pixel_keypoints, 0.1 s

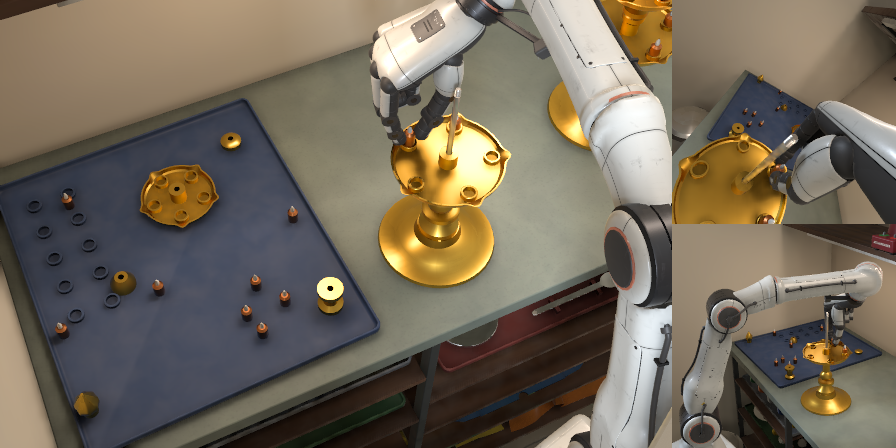R 99 -128 1257, -4 62 78, -96 19 -19, 3, tips 21 48 176, 23 79 179, 9 65 89, -14 61 80, -31 60 72. Base. Camera 1182, -1 -57 -82

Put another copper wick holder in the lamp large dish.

R579263500576360500563363500t501512496i502488496m500500500r500500500l501499500 B500500500
